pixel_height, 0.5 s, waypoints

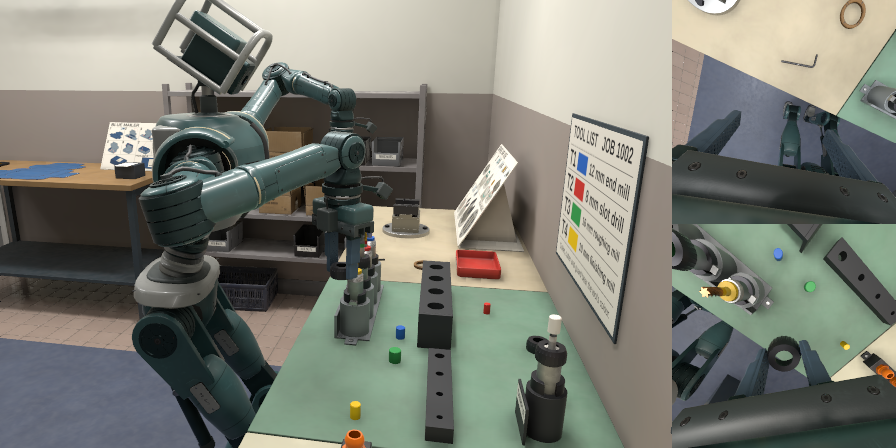R 11 336 897, 0 100 -1, 66 -1 -75, 41. L 17 282 1491, 0 100 0, 3 0 -100, 110. Base. Camera 512, 0 27 96, 100 0 0

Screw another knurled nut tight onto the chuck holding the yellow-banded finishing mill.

R353231216501468500490 L341175231 B500500500
